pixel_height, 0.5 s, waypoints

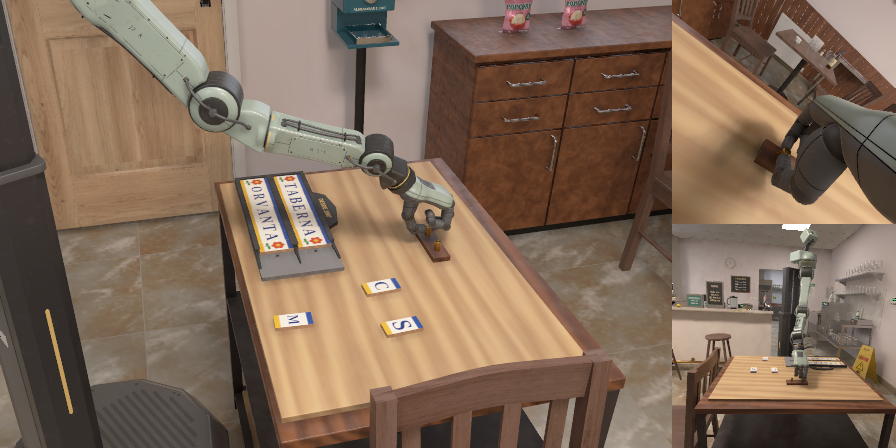R 223 907 1448, 7 100 2, 97 -7 24, 0, tips 22 42 129, 24 68 131, 8 52 82, -13 48 73. Base. Camera 944, 1 52 85, 100 -1 0

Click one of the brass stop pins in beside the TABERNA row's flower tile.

R424221066499500501501t502514493i503486492m500501494r500502495 B500500500
